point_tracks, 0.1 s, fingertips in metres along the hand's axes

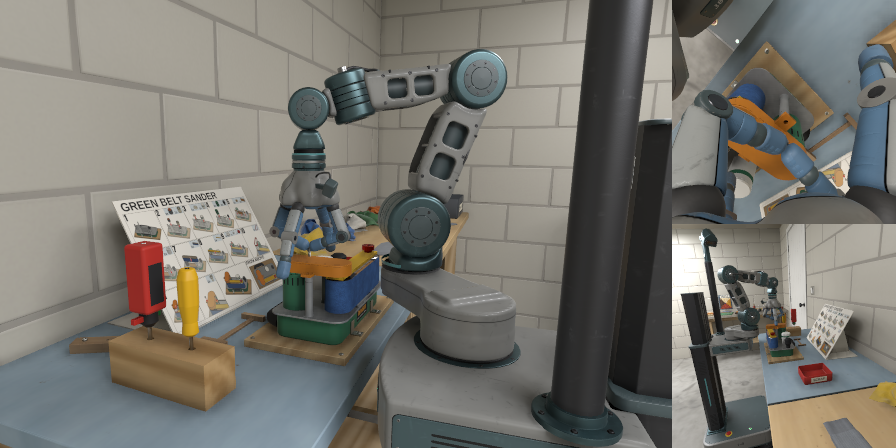R -48 61 797, 0 99 17, -93 -6 36, 1, tips 0 -10 127, 103 0 154, 0 10 127, -102 0 153. Base. Camera 370, 1 -99 -17
0: (308.1, 190.8, 0.777)
1: (313.8, 257.1, 0.794)
2: (303.4, 256.1, 0.801)
3 thumb: (0.000, -0.010, 0.127)
4 index: (0.103, 0.000, 0.154)
5 middle: (0.000, 0.010, 0.127)
6 ring: (-0.102, 0.000, 0.153)
base: (0.000, 0.000, 0.000)

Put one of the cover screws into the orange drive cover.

0: (308.4, 194.4, 0.778)
1: (313.7, 260.6, 0.795)
2: (303.7, 259.5, 0.802)
3 thumb: (0.000, -0.008, 0.126)
4 index: (0.102, 0.000, 0.154)
5 middle: (0.000, 0.007, 0.125)
